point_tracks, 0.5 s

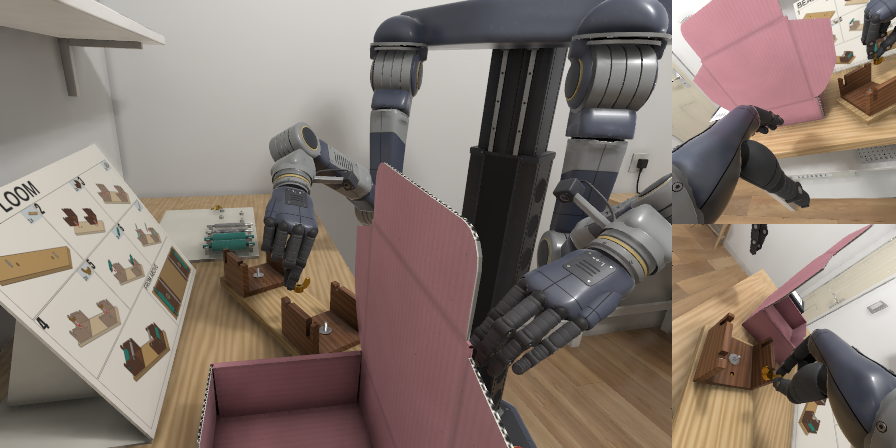R -68 83 602, -21 98 4, 27 10 -96, 0, tips 15 39 124, 16 53 125, 7 45 63, -10 43 56, -22 42 51. L 201 138 471, -38 83 40, 81 8 58, 96, tips 15 12 123, 21 -106 124, 4 -106 125, -13 -107 122, -28 -104 102. Base. Camera 391, 3 -94 -34
0: (305.4, 199.6, 0.596)
1: (288.0, 277.1, 0.611)
2: (290.2, 280.2, 0.592)
3: (0.015, 0.039, 0.124)
4: (0.016, 0.053, 0.125)
5: (0.007, 0.045, 0.063)
6: (-0.010, 0.043, 0.056)
7: (-0.022, 0.042, 0.051)
10: (570.7, 259.2, 0.422)
11: (533.6, 337.2, 0.504)
12: (477.6, 346.3, 0.437)
13: (0.015, 0.012, 0.123)
14: (0.021, -0.106, 0.124)
15: (0.004, -0.106, 0.125)
16: (-0.013, -0.107, 0.122)
17: (-0.028, -0.104, 0.102)
base: (0.000, 0.000, 0.000)

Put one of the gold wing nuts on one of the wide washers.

0: (337.9, 226.7, 0.572)
1: (315.8, 301.9, 0.602)
2: (318.8, 307.7, 0.583)
3: (0.016, 0.046, 0.122)
4: (0.017, 0.045, 0.123)
6: (-0.010, 0.044, 0.056)
7: (-0.021, 0.042, 0.051)
10: (571.2, 259.5, 0.422)
11: (534.0, 337.5, 0.504)
12: (477.9, 346.6, 0.436)
